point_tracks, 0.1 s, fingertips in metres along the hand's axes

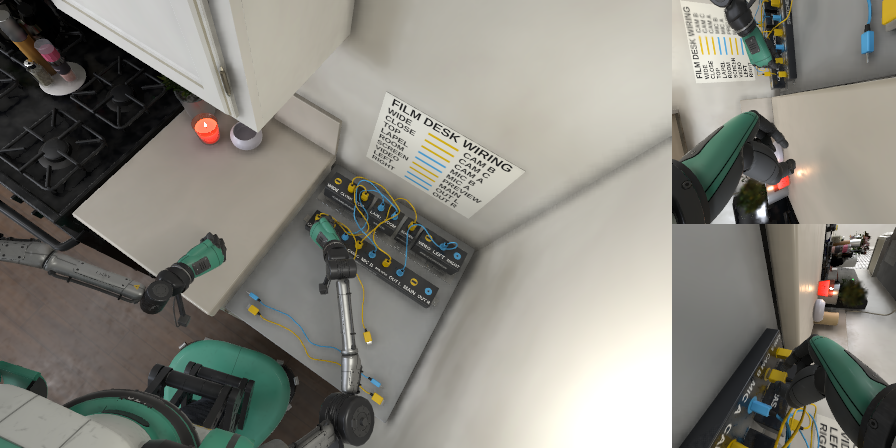R -14 9 1036, 35 -32 88, -85 -50 15, 5, tips 14 33 123, 15 62 125, 6 45 63, -10 42 56, -22 42 51. L -338 55 908, -30 -43 85, -94 28 -19, 10, tips 15 -29 124, 15 -64 126, 6 -44 74, -10 -40 66, -21 -39 59. Base. Camera 1028, 8 -35 -93
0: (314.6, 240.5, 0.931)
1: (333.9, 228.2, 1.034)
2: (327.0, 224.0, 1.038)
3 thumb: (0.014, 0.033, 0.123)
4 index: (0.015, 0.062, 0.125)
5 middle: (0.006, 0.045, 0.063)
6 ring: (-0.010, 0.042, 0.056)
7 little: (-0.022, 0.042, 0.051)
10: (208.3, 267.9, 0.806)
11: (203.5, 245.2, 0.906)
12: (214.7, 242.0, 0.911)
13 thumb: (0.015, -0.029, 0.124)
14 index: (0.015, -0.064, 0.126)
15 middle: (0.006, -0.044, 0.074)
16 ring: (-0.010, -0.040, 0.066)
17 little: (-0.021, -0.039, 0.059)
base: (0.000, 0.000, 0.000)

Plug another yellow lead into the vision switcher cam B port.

0: (316.0, 241.8, 0.939)
1: (333.9, 229.0, 1.043)
2: (328.4, 225.8, 1.047)
3 thumb: (0.020, 0.061, 0.111)
4 index: (0.021, 0.032, 0.111)
6 ring: (-0.010, 0.043, 0.055)
10: (209.0, 267.5, 0.807)
11: (204.1, 245.0, 0.906)
12: (215.2, 241.8, 0.912)
14 index: (0.015, -0.065, 0.125)
16 ring: (-0.010, -0.041, 0.065)
17 little: (-0.021, -0.040, 0.059)
